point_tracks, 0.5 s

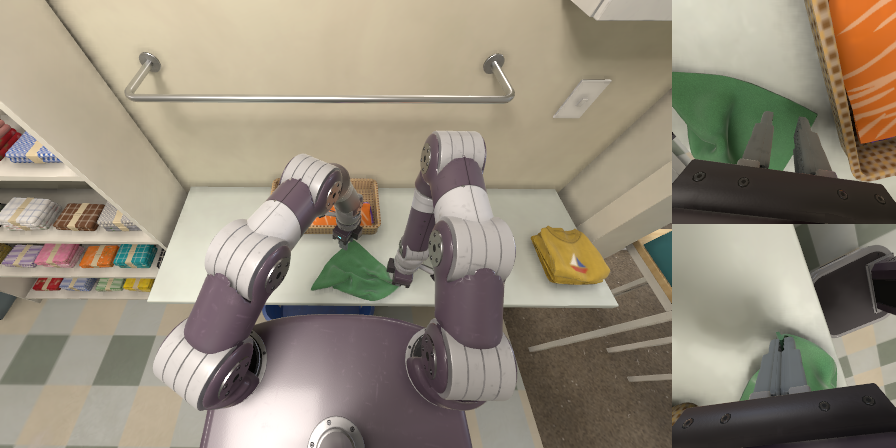R 195 181 864, 0 55 84, -25 81 -53, 4. L 35 61 919, 0 53 85, 53 -72 45, 27. Base. Head 0 57. Camera 874, 0 -54 -84
0: (404.5, 263.9, 0.763)
1: (396.7, 276.3, 0.870)
2: (395.8, 283.3, 0.857)
10: (346.5, 222.0, 0.817)
11: (348.8, 235.9, 0.929)
12: (341.7, 246.3, 0.908)
base: (0.000, 0.000, 0.000)
head: (0.002, 1.001)

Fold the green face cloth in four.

0: (404.6, 263.8, 0.764)
1: (396.8, 276.3, 0.870)
2: (395.9, 283.2, 0.858)
10: (353.8, 224.7, 0.858)
11: (356.4, 238.6, 0.968)
12: (347.1, 246.7, 0.951)
